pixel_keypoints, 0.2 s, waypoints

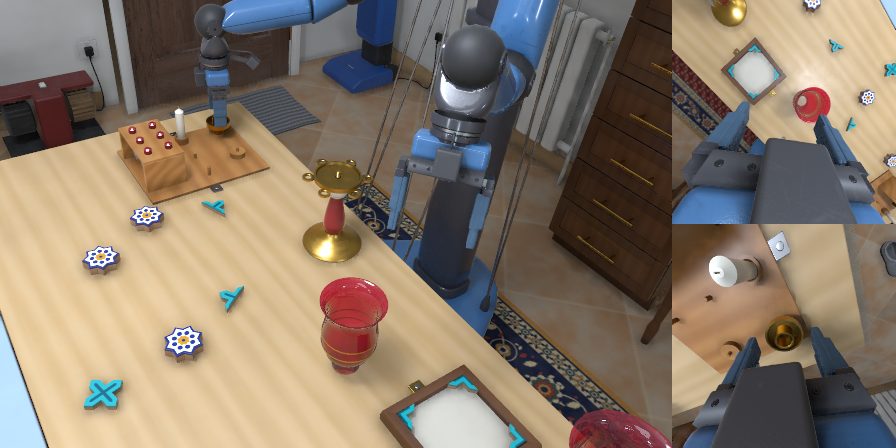R -283 -266 1494, -7 76 64, -29 -63 72, 74. L 128 5 829, -17 92 35, -96 -24 17, 94. Base. Camera 843, 7 -76 -64

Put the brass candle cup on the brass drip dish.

R380276509385359509379329508 L616374500 B500500500
